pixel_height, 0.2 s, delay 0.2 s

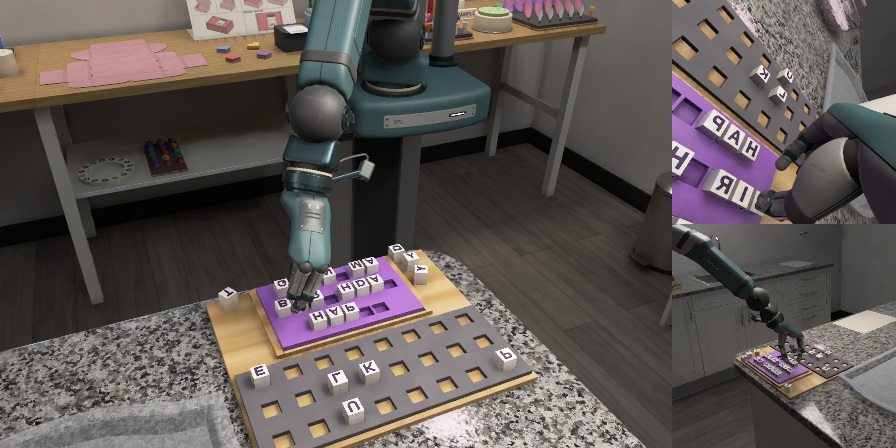R -55 494 598, -29 95 6, 12 10 -99, 14, tips 15 26 124, 15 68 125, 6 43 74. Base. Camera 561, 0 54 84, 100 0 0

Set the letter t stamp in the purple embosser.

R256280070506550474501t500500500i500499500m500500500 B500500500
